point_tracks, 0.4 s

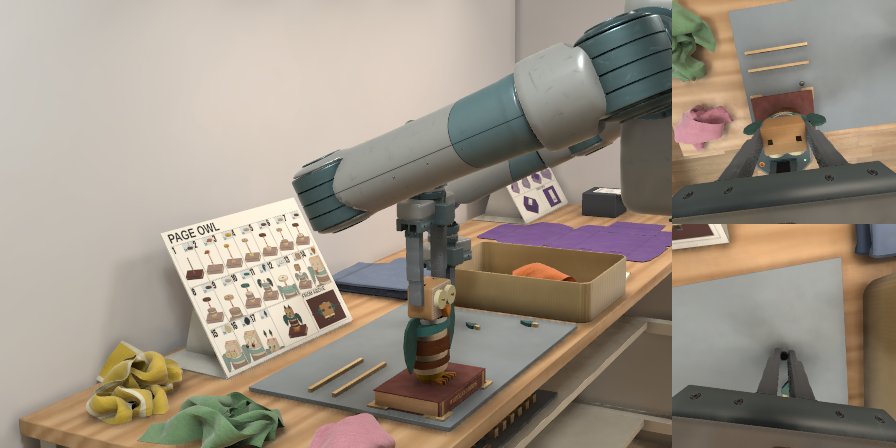R 229 198 2245, 3 98 20, 76 -16 64, 14. L 156 117 1800, 3 98 20, 52 -19 83, 72. Base. Camera 680, -3 -98 -20
0: (442.1, 261.4, 2.220)
1: (437.2, 317.9, 2.234)
2: (448.3, 314.4, 2.256)
10: (425.5, 222.7, 1.776)
11: (438.5, 285.1, 1.838)
12: (414.4, 298.3, 1.762)
base: (0.000, 0.000, 0.000)

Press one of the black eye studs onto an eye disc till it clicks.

0: (442.0, 258.6, 2.219)
1: (439.3, 314.5, 2.237)
2: (446.0, 312.4, 2.250)
10: (425.5, 222.6, 1.776)
11: (437.2, 285.8, 1.834)
12: (415.8, 297.5, 1.766)
